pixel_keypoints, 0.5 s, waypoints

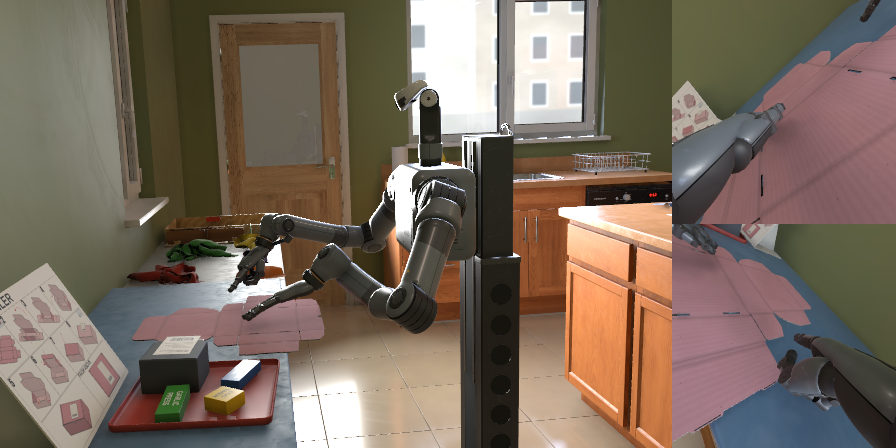R -257 209 2076, 10 99 13, -80 16 -58, 0, tips 36 81 87, 33 142 97, 6 41 65, -13 37 59. L -140 273 1746, -13 99 9, 98 12 14, 27, tips 58 -103 74, 33 -140 100, 6 -154 101, -22 -144 97. Base. Camera 1351, -4 -99 -16

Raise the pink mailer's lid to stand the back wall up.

R409543506412598501408599500t500500499i500502497m500500500r500500500 L466589565457650562445644559t500500500i500497496m500499499r500500500 B500500500
